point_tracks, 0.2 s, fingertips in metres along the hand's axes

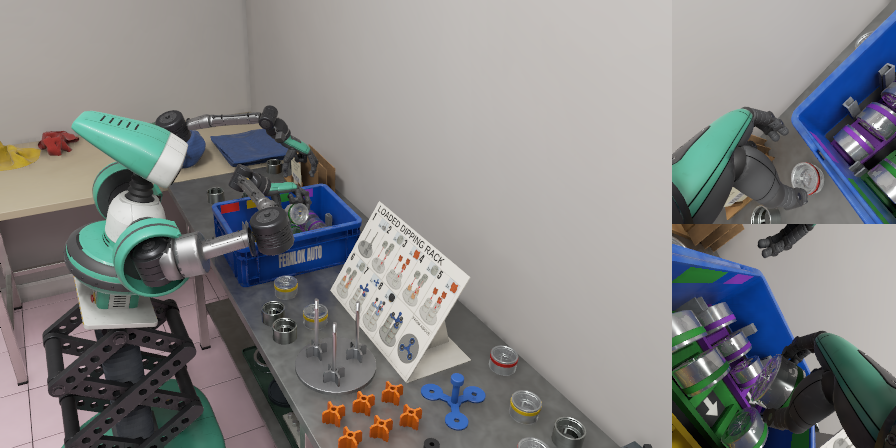R -120 -35 1933, 48 82 33, 69 -58 44, 60, tips 14 8 124, 24 83 125, 7 83 125, -11 43 56, -22 41 51. L -125 -172 2103, -7 86 50, -96 7 -27, 74, tips 15 -2 125, 24 -91 126, 6 -91 125, -10 -40 66, -22 -39 59. Base. Camera 1059, 1 -87 -49
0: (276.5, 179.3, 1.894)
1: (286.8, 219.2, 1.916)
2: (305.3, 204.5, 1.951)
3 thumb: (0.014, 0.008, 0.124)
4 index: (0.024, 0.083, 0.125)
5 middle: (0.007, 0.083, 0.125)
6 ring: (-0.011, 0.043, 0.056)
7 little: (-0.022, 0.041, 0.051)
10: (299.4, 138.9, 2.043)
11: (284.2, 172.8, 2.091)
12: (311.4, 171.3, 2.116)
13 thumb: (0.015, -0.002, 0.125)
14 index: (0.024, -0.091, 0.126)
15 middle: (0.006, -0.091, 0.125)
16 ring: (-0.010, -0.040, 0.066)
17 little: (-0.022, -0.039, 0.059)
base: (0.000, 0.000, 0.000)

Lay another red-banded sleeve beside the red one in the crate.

0: (282.3, 185.7, 1.886)
1: (288.5, 223.9, 1.930)
2: (305.4, 213.3, 1.951)
3 thumb: (0.016, 0.045, 0.117)
4 index: (0.022, 0.065, 0.123)
5 middle: (0.006, 0.066, 0.121)
10: (294.5, 147.3, 2.092)
11: (281.6, 181.1, 2.139)
12: (308.1, 178.3, 2.163)
16 ring: (-0.010, -0.040, 0.065)
17 little: (-0.021, -0.039, 0.059)
